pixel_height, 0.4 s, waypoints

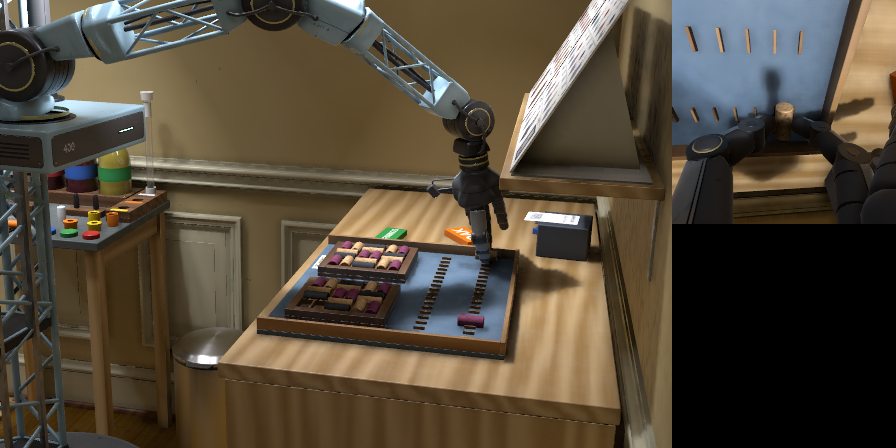R 319 569 1826, 19 98 4, 24 -9 97, 15, tips 0 -21 176, 30 118 163, 0 18 178, -30 117 163. Camera 616, 0 27 96, 100 -1 0

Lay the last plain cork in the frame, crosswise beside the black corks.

R464233089505533501485t500503499i500496503m500495499r500496503
